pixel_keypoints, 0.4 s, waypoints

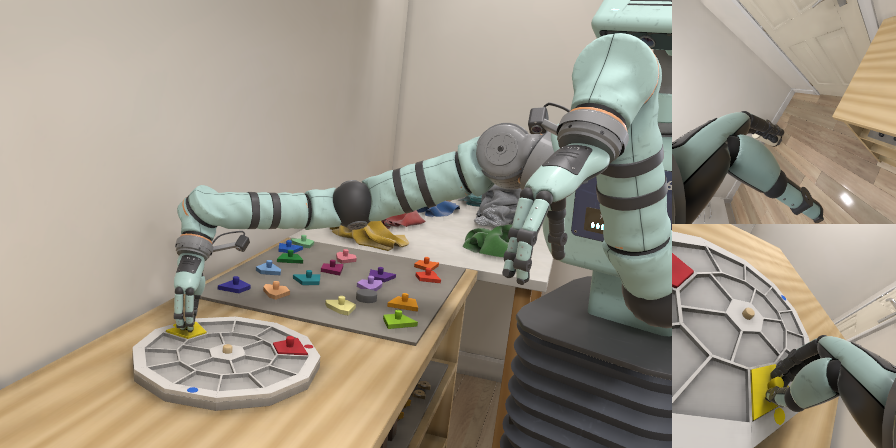R -254 169 1173, -8 97 24, -14 22 -96, 8, tips 13 28 105, 20 51 106, 6 48 106. L 195 34 657, -7 97 24, 65 -14 75, 81, tips 13 10 103, 18 -89 104, 3 -89 105. Base. Camera 504, 8 -97 -24

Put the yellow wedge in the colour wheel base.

R355533497358627503349640491t500493499i499507499m500510499 L719366500 B500500501
